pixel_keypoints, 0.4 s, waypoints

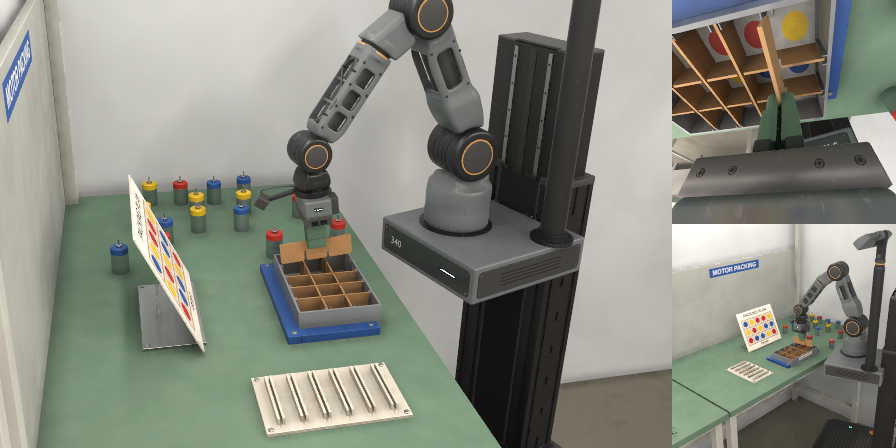R -40 33 1619, 5 91 42, -25 -39 89, 2. Base. Camera 770, 3 -92 -40

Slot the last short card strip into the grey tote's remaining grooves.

R474448502478533504477529501 B500500500
